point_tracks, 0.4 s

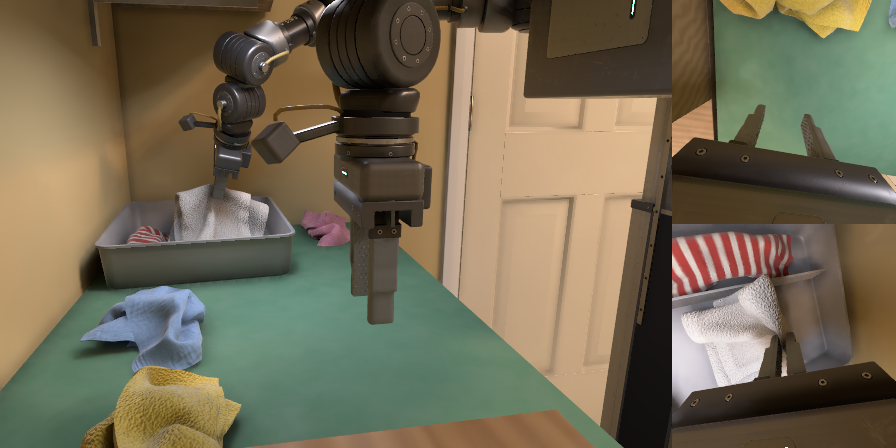R -245 -69 1013, -33 75 58, -17 -65 74, 8. L 30 61 424, -1 97 23, -19 -23 95, 51. Base. Camera 301, 0 -97 -24
0: (228.9, 141.0, 0.943)
1: (217.0, 193.9, 1.002)
2: (217.2, 185.8, 1.023)
10: (373.2, 154.8, 0.396)
11: (360.2, 279.5, 0.458)
12: (381.2, 309.9, 0.390)
base: (0.000, 0.000, 0.000)

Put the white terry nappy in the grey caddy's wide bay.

0: (229.0, 140.7, 0.950)
1: (217.2, 192.9, 1.009)
2: (217.3, 185.9, 1.028)
10: (374.1, 155.1, 0.395)
11: (360.8, 280.0, 0.457)
12: (381.9, 310.5, 0.389)
